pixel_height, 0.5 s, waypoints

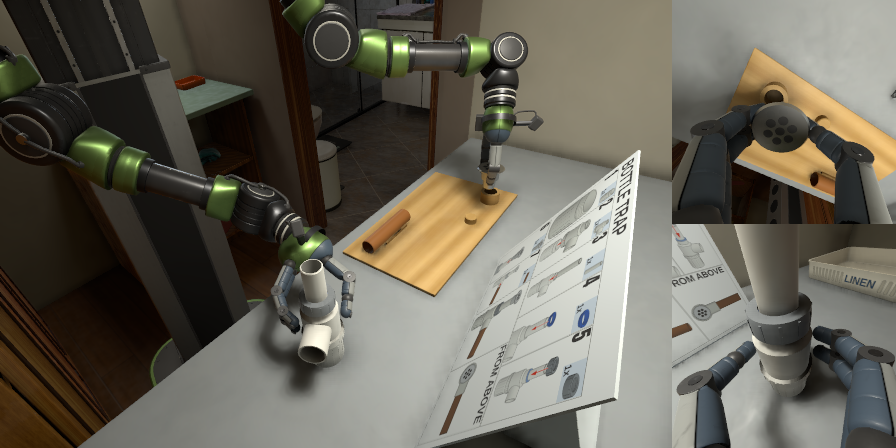R -70 457 399, 20 34 -92, -98 0 -21, 62, tips 0 -40 145, 12 39 146, -12 40 146. L 296 455 766, 1 100 0, -25 0 -97, 30, tips 0 23 145, 12 -25 147, -12 -24 147. Base. Camera 544, -6 59 81, 100 10 0

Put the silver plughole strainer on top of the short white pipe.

R319314086500500500490t500503500i500496501m500491500 L464174140499506501485t500489497i500510497m500510497 B500500500
